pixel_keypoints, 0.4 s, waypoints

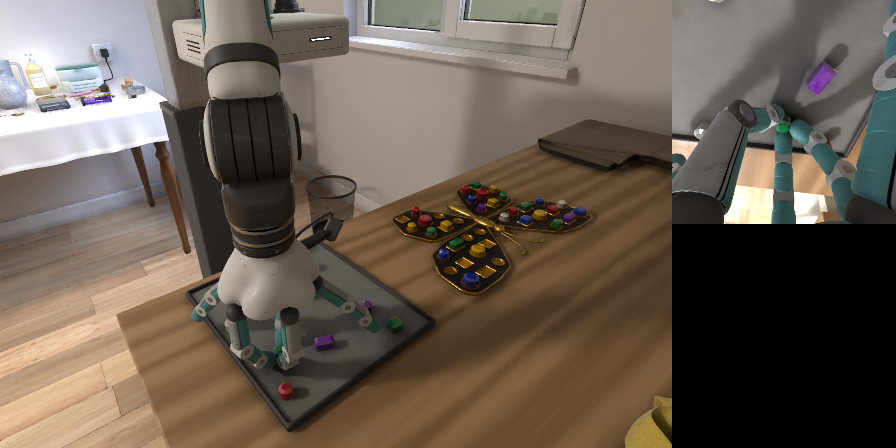R -67 145 467, 2 86 51, -10 51 -85, 12, tips 0 -14 147, 109 -35 133, 8 11 147, -9 11 147, -109 -35 132. Camera 385, -2 -86 -52

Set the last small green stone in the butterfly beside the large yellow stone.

R431550489444665480440685502t500502499i499500501m498498499r502499499l501500501
